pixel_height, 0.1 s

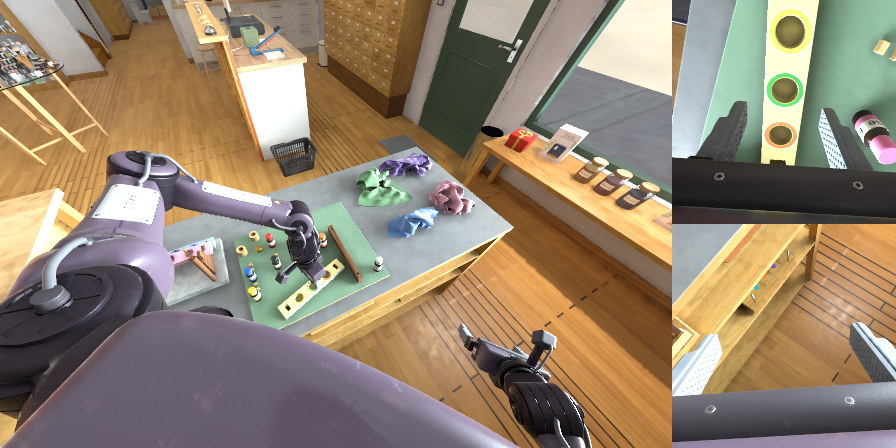R 368 599 106, 26 77 59, 91 0 -41, 110. L -83 692 309, 1 100 0, -69 0 73, 61. Base. Camera 792, 0 79 61, 100 0 0

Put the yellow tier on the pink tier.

R488340193 L311278083500499501500 B500500500
